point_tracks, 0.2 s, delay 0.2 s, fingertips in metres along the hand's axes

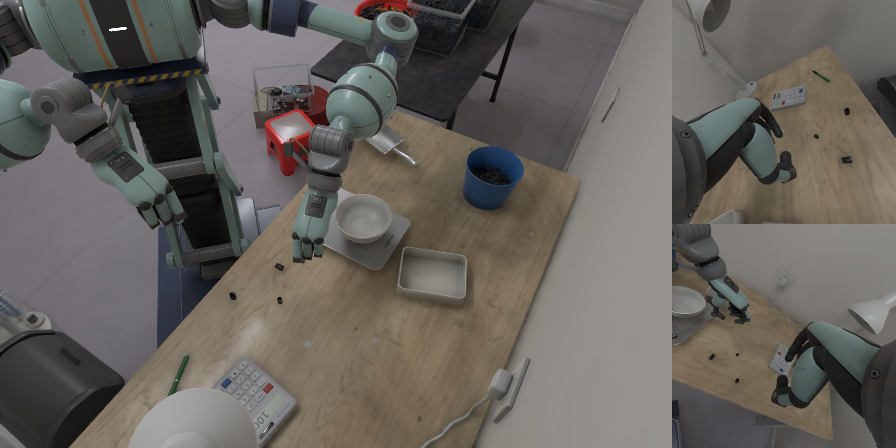R -282 -12 752, 1 61 79, 80 47 -37, 14, tips 17 26 106, 17 68 108, 6 43 74, -10 40 66. L -58 51 901, -5 63 77, 24 -74 62, 14, tips 17 -26 107, 17 -68 107, 6 -43 74, -10 -40 66. Camera 866, -1 -61 -79
0: (138.2, 163.7, 0.657)
1: (157.3, 211.0, 0.758)
2: (170.9, 220.5, 0.746)
3 thumb: (0.017, 0.026, 0.106)
4 index: (0.017, 0.068, 0.108)
5 middle: (0.006, 0.043, 0.074)
6 ring: (-0.010, 0.040, 0.066)
10: (305.9, 208.7, 0.809)
11: (308.1, 242.0, 0.912)
12: (303.2, 255.5, 0.891)
13 thumb: (0.017, -0.026, 0.107)
14 index: (0.017, -0.068, 0.107)
15 middle: (0.006, -0.043, 0.074)
16 ring: (-0.010, -0.040, 0.066)

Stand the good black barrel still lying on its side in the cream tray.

0: (138.0, 163.6, 0.656)
1: (157.2, 210.9, 0.758)
2: (170.8, 220.4, 0.745)
3 thumb: (0.017, 0.027, 0.106)
10: (288.2, 220.8, 0.844)
11: (294.2, 251.7, 0.947)
12: (287.3, 264.5, 0.926)
15 middle: (0.006, -0.044, 0.075)
